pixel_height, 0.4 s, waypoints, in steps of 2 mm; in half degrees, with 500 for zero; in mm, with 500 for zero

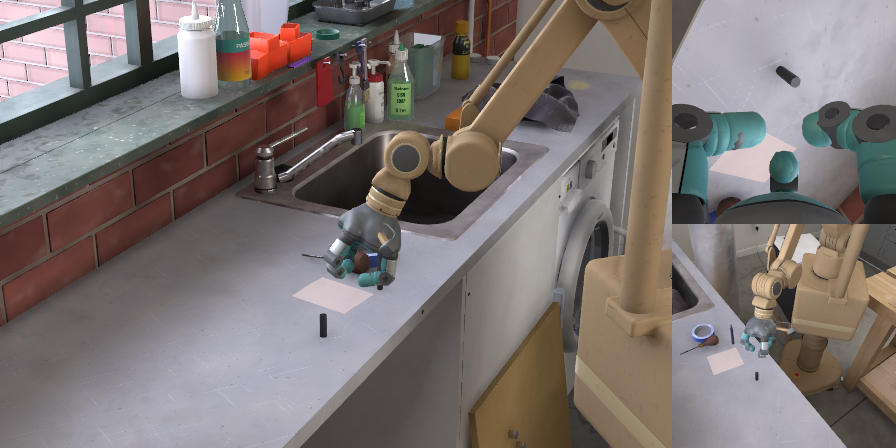R 16 816 1630, -42 90 -12, -87 -36 34, 30, tips 0 -25 110, 22 13 110, -22 13 109. Camera 1822, 0 41 91, 100 1 0

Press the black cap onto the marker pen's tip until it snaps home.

R332292491528474492501t500500500i500500500m500500500
